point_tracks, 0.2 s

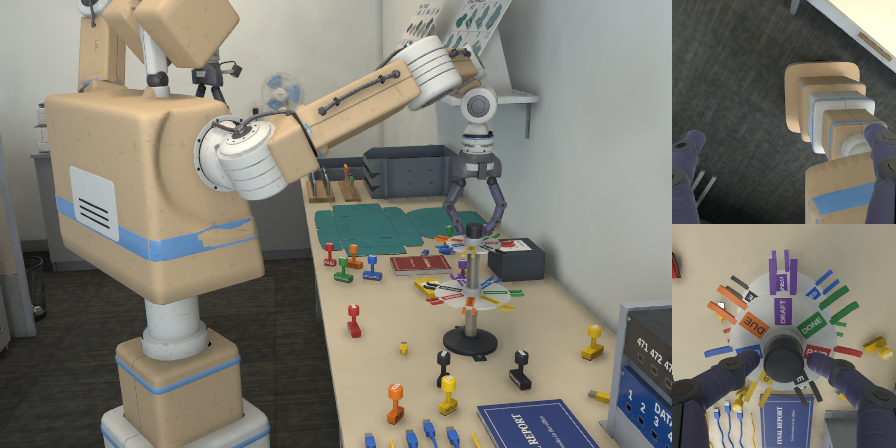R 269 5 1258, 3 95 30, 100 -5 6, 38, tips 0 -28 146, 0 27 146. L -287 -222 1498, 2 96 29, 66 21 -72, 126, tips 0 75 146, 0 -74 147. Base. Camera 635, -3 -96 -29
0: (476.0, 164.7, 1.222)
1: (458.8, 226.1, 1.256)
2: (488.4, 224.7, 1.260)
3: (0.000, -0.028, 0.146)
4: (0.000, 0.027, 0.146)
10: (206.5, 73.7, 1.463)
11: (227.9, 130.1, 1.445)
12: (194.8, 123.9, 1.551)
13: (0.000, 0.075, 0.146)
14: (0.000, -0.074, 0.147)
base: (0.000, 0.000, 0.000)

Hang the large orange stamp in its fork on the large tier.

0: (475.9, 164.5, 1.222)
1: (457.3, 226.0, 1.256)
2: (489.7, 224.4, 1.260)
3: (0.000, -0.031, 0.146)
4: (0.000, 0.031, 0.146)
